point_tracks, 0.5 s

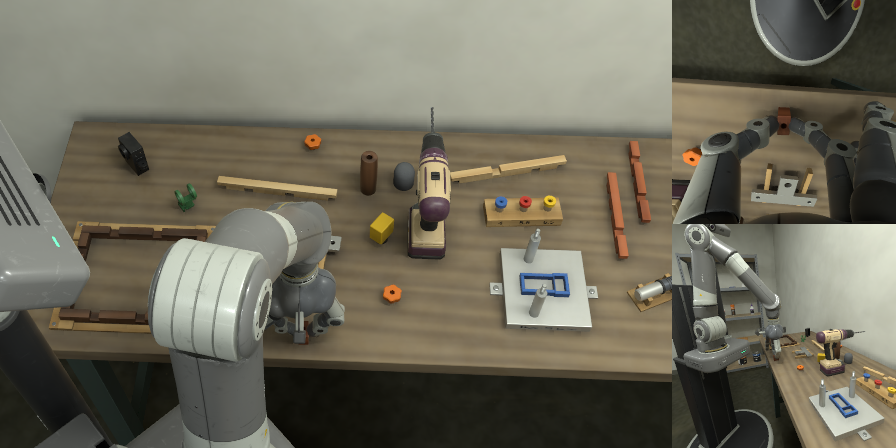R -56 173 1396, 0 58 82, -100 -2 2, 10, tips 0 -18 175, 30 108 170, 0 15 177, -30 108 170. Base. Camera 1282, -1 -57 -82
0: (299.0, 289.5, 1.298)
1: (310.8, 326.4, 1.396)
2: (292.7, 326.0, 1.396)
3: (0.000, -0.018, 0.175)
4: (0.030, 0.108, 0.170)
5: (0.000, 0.015, 0.177)
6: (-0.030, 0.108, 0.170)
base: (0.000, 0.000, 0.000)

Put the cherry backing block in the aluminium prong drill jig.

0: (353.7, 262.3, 1.265)
1: (358.9, 301.6, 1.363)
2: (346.7, 301.3, 1.363)
3: (0.000, 0.001, 0.166)
4: (0.030, 0.107, 0.171)
5: (0.000, -0.016, 0.161)
6: (-0.030, 0.107, 0.171)
